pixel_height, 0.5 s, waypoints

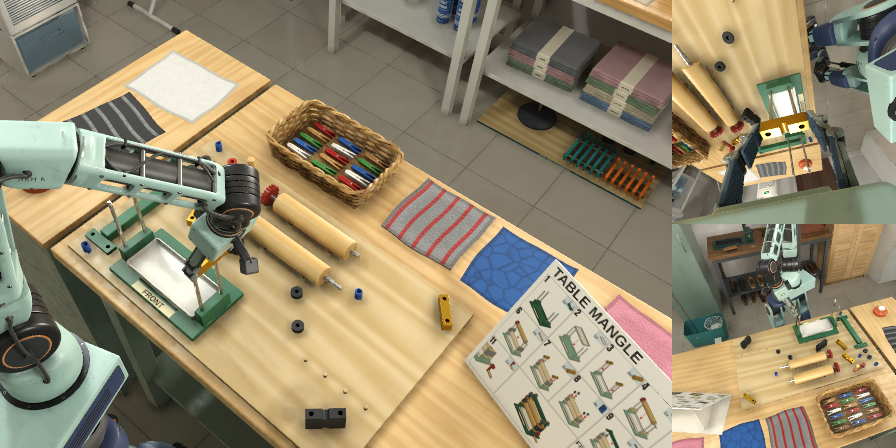R -196 994 692, -28 93 24, -64 1 -77, 75. Base. Camera 1253, 3 79 61, 100 -3 0

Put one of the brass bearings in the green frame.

R207254256500500500490 B500500500
